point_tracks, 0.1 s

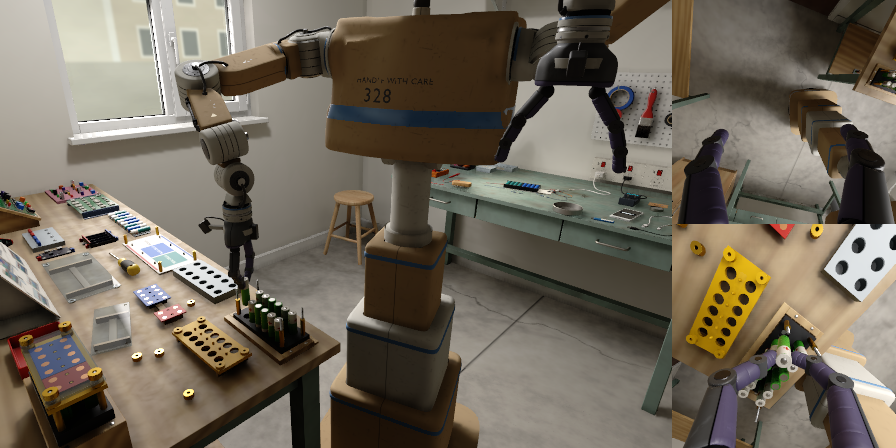R -204 124 935, 1 93 37, 19 -36 91, 12, tips 0 -15 145, 0 14 146. L 311 -93 590, 0 93 37, -90 -16 40, 126, tips 0 75 146, 0 -74 147. Base. Camera 1371, 0 -93 -36
0: (238.3, 228.7, 0.891)
1: (240.4, 282.2, 0.920)
2: (246.0, 275.2, 0.950)
3: (0.000, -0.015, 0.145)
4: (0.000, 0.014, 0.146)
10: (575.1, 65.0, 0.546)
11: (501.9, 151.9, 0.619)
12: (618.4, 161.7, 0.560)
13: (0.000, 0.075, 0.146)
14: (0.000, -0.074, 0.147)
base: (0.000, 0.000, 0.000)

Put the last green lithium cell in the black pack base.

0: (239.3, 241.9, 0.902)
1: (242.5, 292.9, 0.937)
2: (246.0, 288.4, 0.955)
3: (0.000, 0.000, 0.139)
4: (0.000, -0.008, 0.135)
10: (575.1, 65.1, 0.545)
11: (501.9, 152.0, 0.619)
12: (618.4, 161.9, 0.560)
